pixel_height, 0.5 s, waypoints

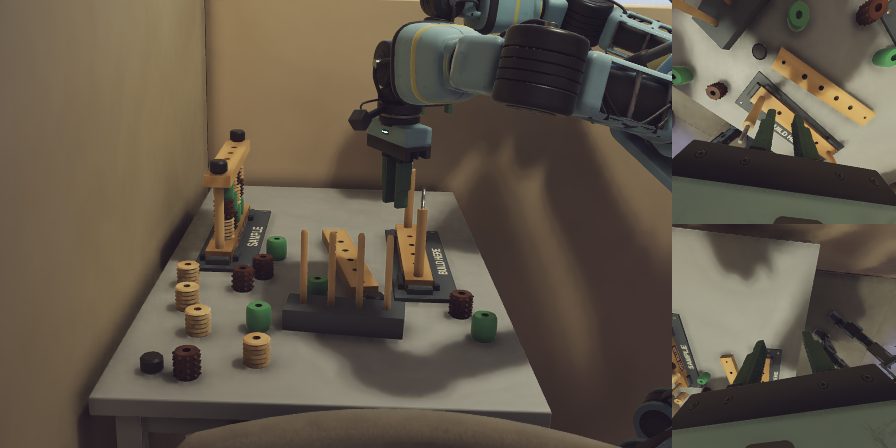R 207 282 1633, -1 100 0, 95 1 30, 50. L 103 356 1228, 0 100 1, -48 -1 88, 24. Base. Camera 504, 1 31 95, 100 -3 0

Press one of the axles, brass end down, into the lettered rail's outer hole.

R434106221 L390210166499568500500 B500500500
